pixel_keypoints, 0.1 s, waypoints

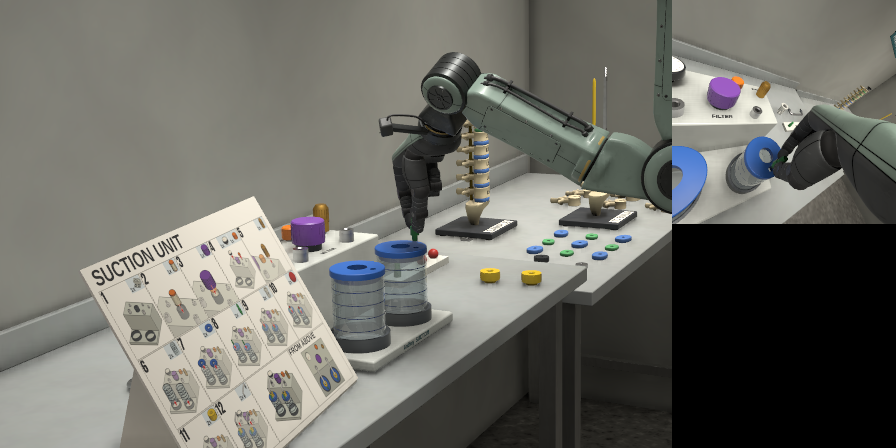R 125 -7 1773, 4 97 25, -25 -24 94, 0, tips 19 44 148, 22 69 150, 8 54 76, -13 52 67. Base. Camera 568, -4 -98 -22

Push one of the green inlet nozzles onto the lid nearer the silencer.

R577394501581507500576502502t502514495i502487495m500499500r500499501 B499500500
